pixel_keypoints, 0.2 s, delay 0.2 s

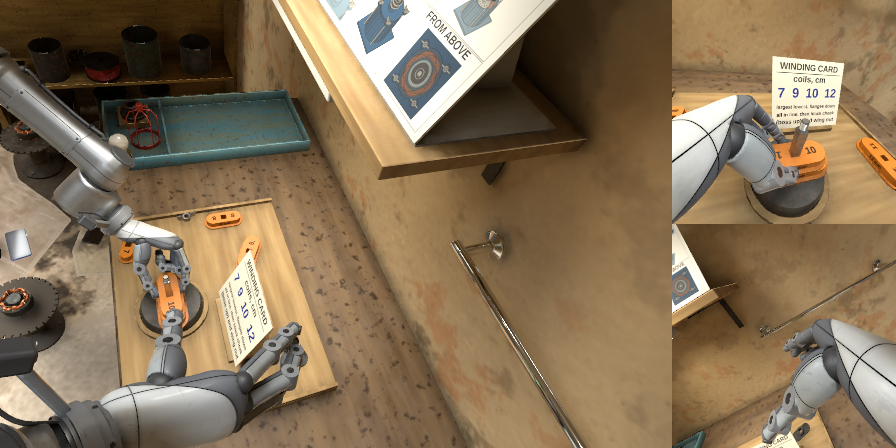R -106 105 447, 7 -38 92, 97 22 2, 104, tips 9 -10 133, 25 112 135, 7 113 135, -11 113 131. L -330 126 862, 12 98 19, -91 18 -36, 19, tips 15 -27 134, 17 -75 135, 7 -49 68, -11 -47 60. Camera 1674, 18 -62 -76

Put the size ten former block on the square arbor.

R352791501 L321496494320589493345581495t500501500i500499500m500501501r500500500
